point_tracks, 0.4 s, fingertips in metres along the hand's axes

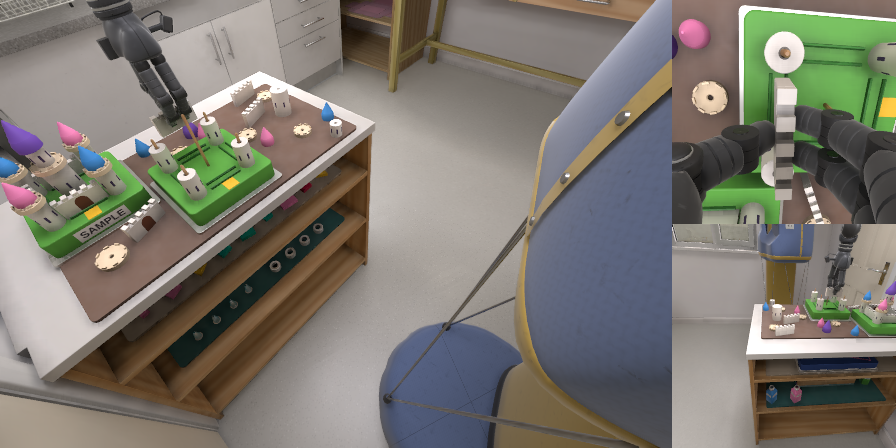R -346 -237 639, 13 65 75, 72 45 -53, 8, tips 0 -16 176, 15 14 178, -15 15 178. Camera 1305, -6 -61 -79
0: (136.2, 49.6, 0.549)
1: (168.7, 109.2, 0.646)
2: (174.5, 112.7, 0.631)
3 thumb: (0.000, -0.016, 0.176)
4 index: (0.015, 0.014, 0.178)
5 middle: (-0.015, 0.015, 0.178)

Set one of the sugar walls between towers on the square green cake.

0: (139.6, 55.8, 0.557)
1: (172.0, 114.1, 0.652)
2: (176.1, 116.6, 0.642)
3 thumb: (0.000, -0.008, 0.173)
4 index: (0.015, 0.008, 0.175)
5 middle: (-0.015, 0.010, 0.175)
